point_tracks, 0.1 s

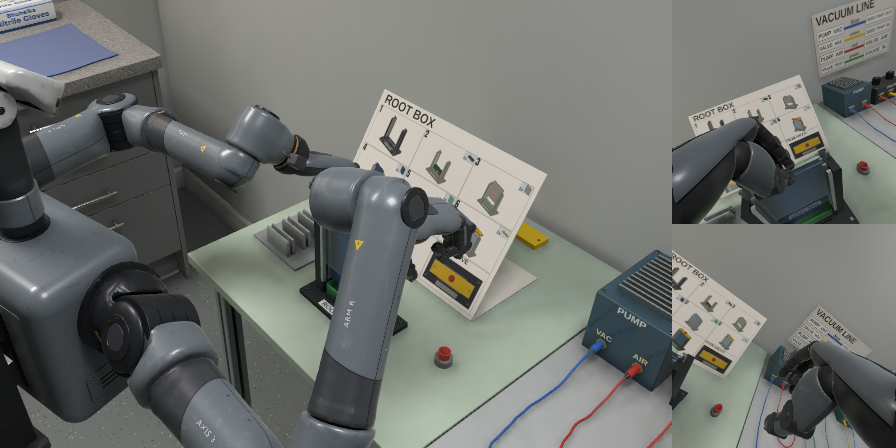R 131 47 979, 20 69 69, 83 -50 25, 54, tips 17 11 124, 27 81 125, 6 82 125, -13 40 66. L 23 -16 1207, 28 87 39, -77 45 -45, 0, tips 17 -38 123, 24 -52 124, 6 -52 124, -14 -43 56. Base. Camera 943, 0 -80 -60
0: (420.6, 193.9, 0.896)
1: (409.3, 271.0, 0.969)
2: (452.3, 243.6, 0.988)
3: (0.017, 0.011, 0.124)
4: (0.027, 0.081, 0.125)
5: (0.006, 0.082, 0.125)
6: (-0.013, 0.040, 0.066)
10: (328.1, 148.4, 1.160)
11: (343.9, 216.2, 1.203)
12: (353.0, 210.9, 1.212)
13: (0.017, -0.038, 0.123)
14: (0.024, -0.052, 0.124)
15: (0.006, -0.052, 0.124)
16: (-0.014, -0.043, 0.056)
base: (0.000, 0.000, 0.000)

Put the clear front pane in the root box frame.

0: (420.6, 193.8, 0.896)
1: (409.2, 271.0, 0.969)
2: (452.5, 243.5, 0.988)
10: (329.1, 155.6, 1.169)
11: (344.8, 222.6, 1.212)
12: (353.8, 217.3, 1.221)
13: (0.020, -0.060, 0.112)
14: (0.023, -0.040, 0.118)
15: (0.006, -0.042, 0.118)
16: (-0.013, -0.043, 0.056)
